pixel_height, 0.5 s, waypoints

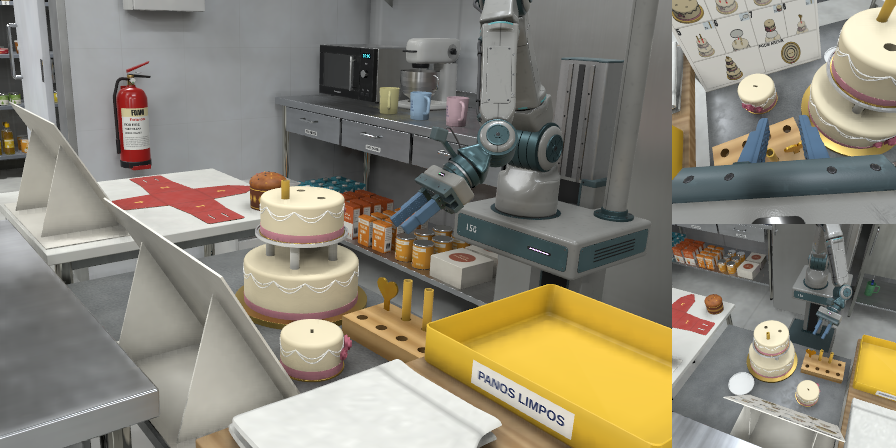R 129 346 1153, -75 60 -27, -35 0 94, 34. Base. Camera 557, 1 29 96, 100 -2 0

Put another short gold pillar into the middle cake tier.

R451268140500472500500 B500500500
